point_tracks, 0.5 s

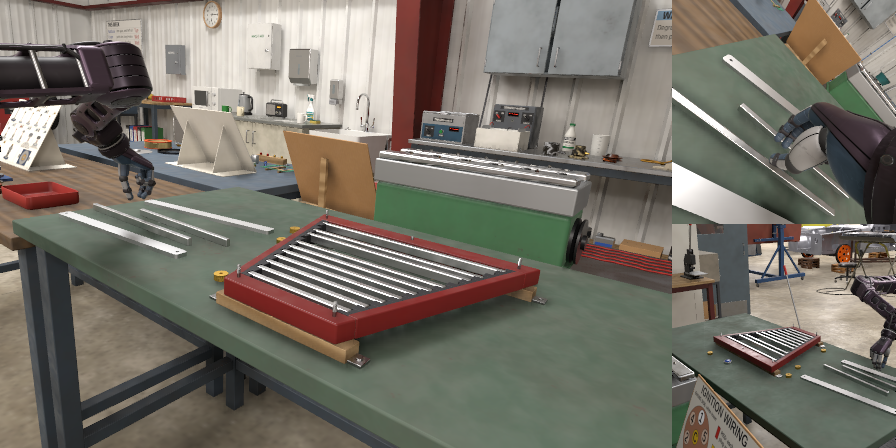R -470 -70 1090, -7 96 26, 59 -17 79, 15, tips 12 25 105, 20 53 105, 5 53 105, -9 33 55, -18 33 50. Base. Camera 335, 7 -96 -27
0: (132.9, 141.8, 1.059)
1: (128.2, 194.1, 1.076)
2: (142.1, 192.3, 1.104)
3: (0.012, 0.025, 0.105)
4: (0.020, 0.053, 0.105)
5: (0.005, 0.053, 0.105)
6: (-0.009, 0.033, 0.055)
7: (-0.018, 0.033, 0.050)
base: (0.000, 0.000, 0.000)

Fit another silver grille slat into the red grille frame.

0: (133.4, 153.1, 1.065)
1: (128.8, 205.0, 1.083)
2: (142.6, 202.9, 1.111)
3: (0.012, 0.026, 0.105)
7: (-0.017, 0.033, 0.050)
